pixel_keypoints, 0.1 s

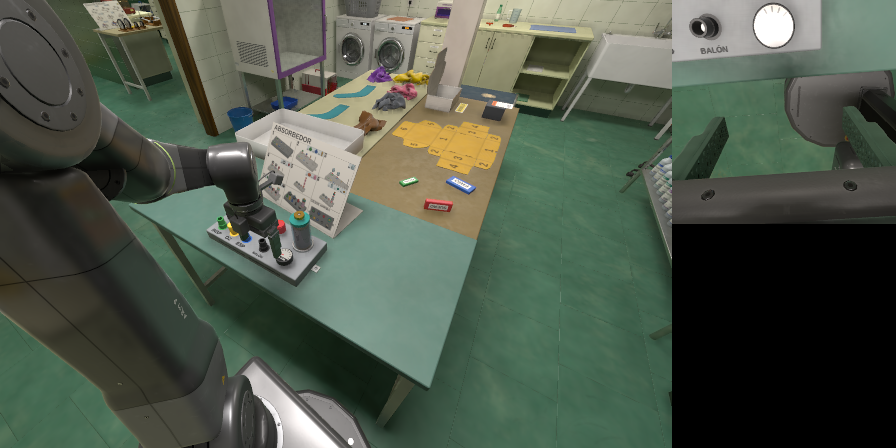R -185 48 653, 0 70 71, 86 37 -37, 96. Base. Head -52 45. Camera 696, 0 -71 -71

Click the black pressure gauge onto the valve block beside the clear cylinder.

R412473501404513504444544497
